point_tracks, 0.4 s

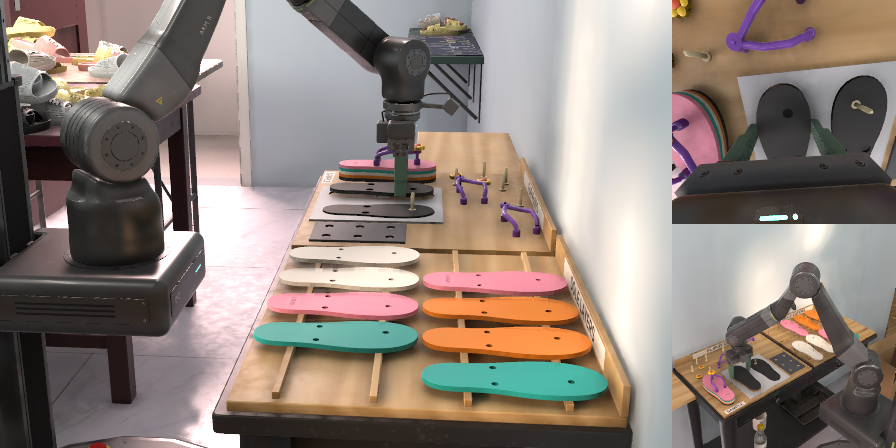R 118 -74 1660, 0 95 30, -10 30 -95, 75. Base. Camera 459, -1 -96 -30
0: (401.4, 117.2, 1.624)
1: (400.9, 175.9, 1.705)
2: (399.0, 189.4, 1.615)
base: (0.000, 0.000, 0.000)

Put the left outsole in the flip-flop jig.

0: (400.9, 122.5, 1.627)
1: (400.5, 181.3, 1.706)
2: (399.0, 194.1, 1.621)
